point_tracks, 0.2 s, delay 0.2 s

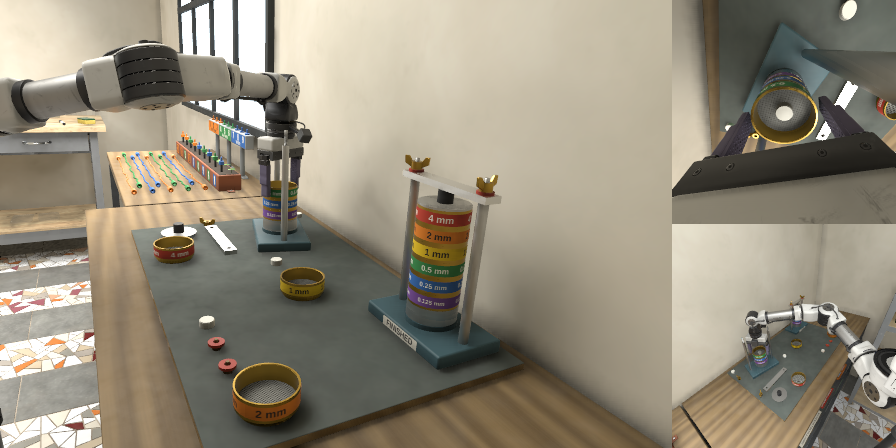R -130 -85 1118, -5 95 31, -56 23 -80, 92. Base. Camera 1264, 5 -95 -30
0: (280.3, 135.4, 1.082)
1: (294.6, 182.8, 1.163)
2: (263.5, 190.9, 1.074)
base: (0.000, 0.000, 0.000)

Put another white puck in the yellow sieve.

0: (277.6, 122.7, 1.071)
1: (292.2, 171.5, 1.152)
2: (260.6, 178.7, 1.062)
